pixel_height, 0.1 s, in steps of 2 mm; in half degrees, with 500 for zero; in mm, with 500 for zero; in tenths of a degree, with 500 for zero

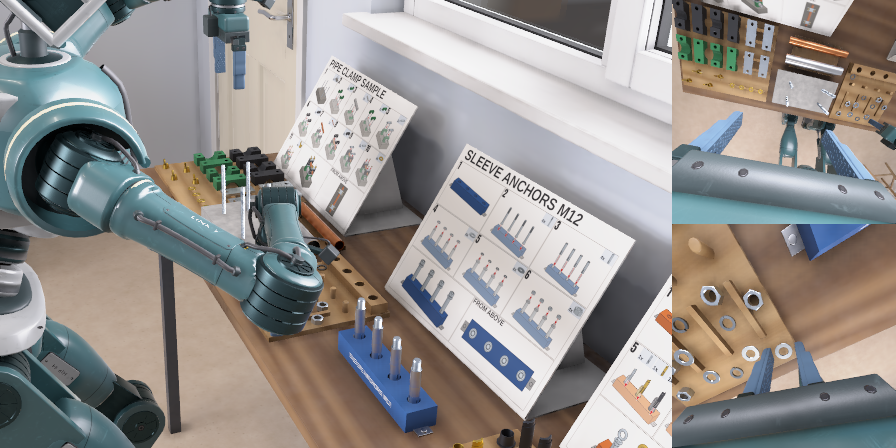R -72 763 1244, -1 100 -2, 15 -1 -99, 30. L -188 459 1645, 0 100 0, 40 0 -92, 110. Base. Camera 1547, 1 42 91, 100 -4 0

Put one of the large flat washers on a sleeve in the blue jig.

R275324390500500500500 L228073544 B500500500
